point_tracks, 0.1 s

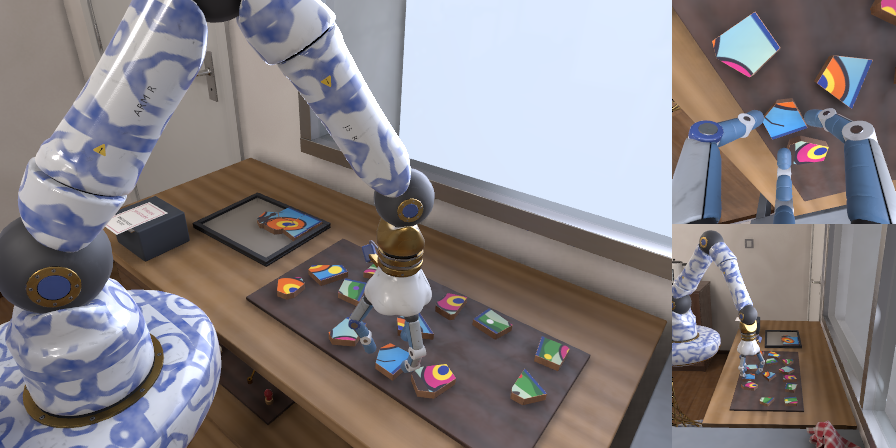R 88 183 730, 2 86 50, 99 5 -11, 54, tips 0 -35 147, 31 17 147, -31 18 147. Base. Camera 576, -2 -86 -51
0: (397.3, 281.0, 0.670)
1: (368.6, 343.4, 0.734)
2: (418.6, 347.1, 0.726)
3: (0.000, -0.035, 0.147)
4: (0.031, 0.017, 0.147)
5: (-0.031, 0.018, 0.147)
base: (0.000, 0.000, 0.000)

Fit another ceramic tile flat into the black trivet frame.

0: (397.0, 282.4, 0.672)
1: (368.5, 344.5, 0.737)
2: (418.2, 348.2, 0.728)
